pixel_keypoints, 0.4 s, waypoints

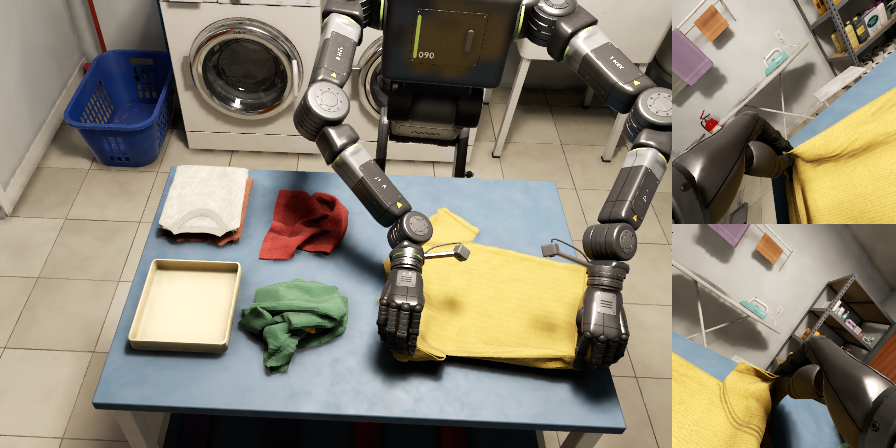R 129 222 1127, -8 99 9, -13 8 -99, 0, tips 15 43 124, 22 52 126, 4 50 127, -12 47 122, -28 49 109. L 441 248 1123, -9 89 45, 20 -42 88, 0, tips 16 -38 125, 22 -51 126, 3 -47 125, -13 -47 122, -28 -49 109. Base. Camera 1034, 2 -69 -73

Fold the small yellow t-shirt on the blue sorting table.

R585552478577646486577651486t507545470i496472485m502483490r500500500 L762618493743695493745709489t506452470i496530484m502511493l500499500 B500500500
